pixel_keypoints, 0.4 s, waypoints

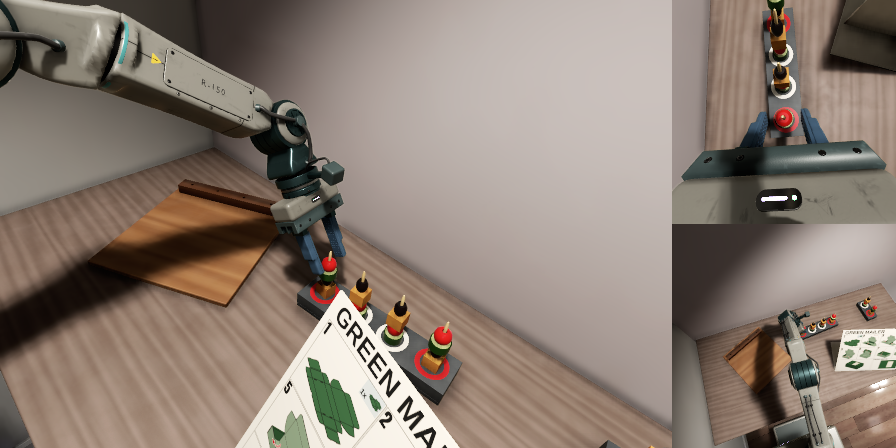R -14 57 634, 33 90 30, -62 44 -64, 48. Base. Camera 547, 8 -79 -61

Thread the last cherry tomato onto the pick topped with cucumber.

R452404413493499421465529415 B500500500
